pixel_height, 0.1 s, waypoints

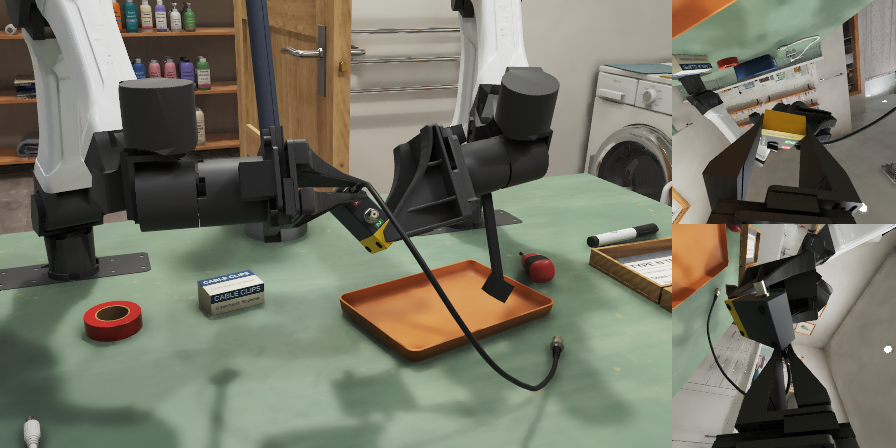R 19 193 598, 98 -1 22, -11 -88 45, 10. L 53 249 621, -92 14 -36, 26 -47 -84, 50. Camera 384, 0 35 94, 100 -1 0

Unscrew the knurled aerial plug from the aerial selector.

R353185196499499499490 L385233138499501501490
